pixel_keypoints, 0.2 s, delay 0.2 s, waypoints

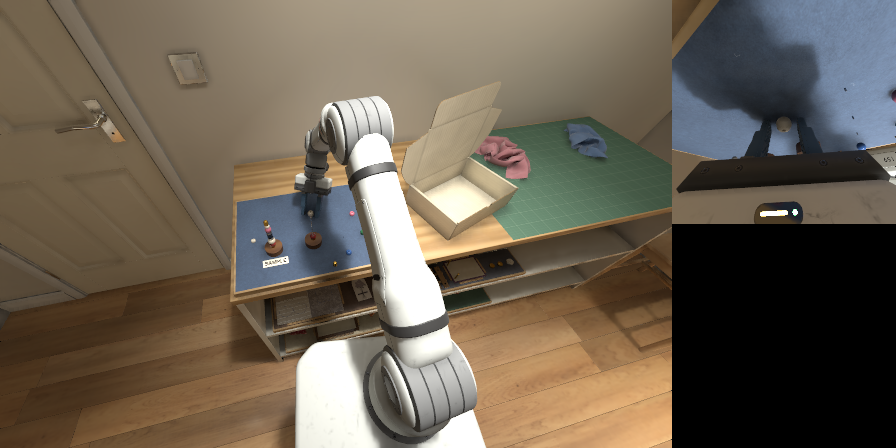R -85 -38 858, -14 92 36, 96 21 -16, 37. Camera 1456, 0 -64 -77

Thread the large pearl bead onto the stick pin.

R477427500469479497479482502
